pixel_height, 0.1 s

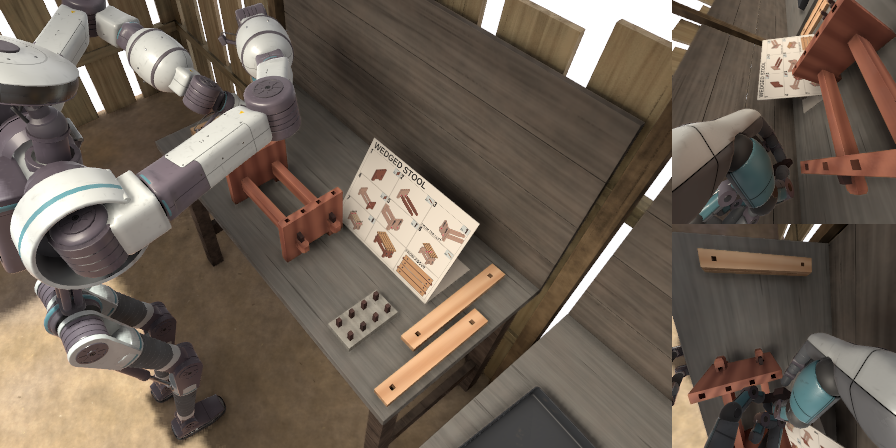R -216 1031 1256, 9 61 -78, 22 75 62, 14, tips 21 34 153, 23 82 155, 9 54 93. L -219 1075 1215, 23 77 59, -94 2 33, 0, tips 25 -43 133, 28 -69 135, 9 -56 79. Base. Camera 1323, 0 79 61, 100 0 0

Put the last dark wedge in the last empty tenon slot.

R267107289500500500500t500500500i500500500m499500500 L266125248500500500501t501494498i501507497m500500500 B500500500
